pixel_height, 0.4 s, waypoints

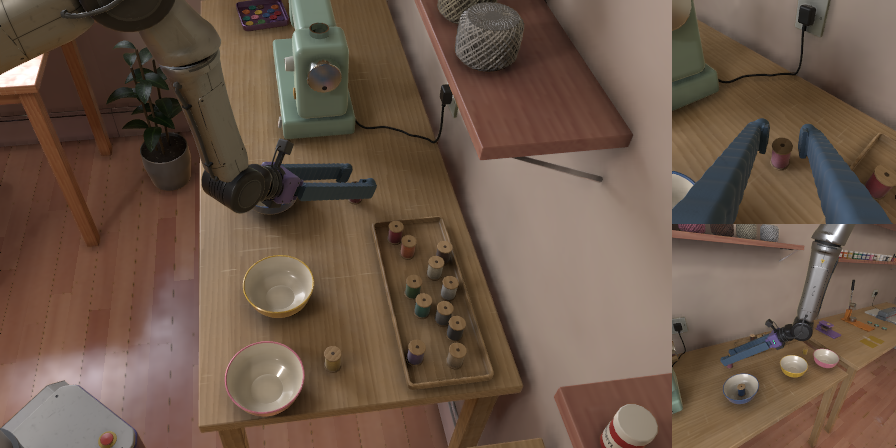R 49 1058 1052, 56 58 60, 73 0 -68, 46. Camera 1129, 1 75 66, 100 -1 0

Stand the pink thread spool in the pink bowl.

R354182060499499500500
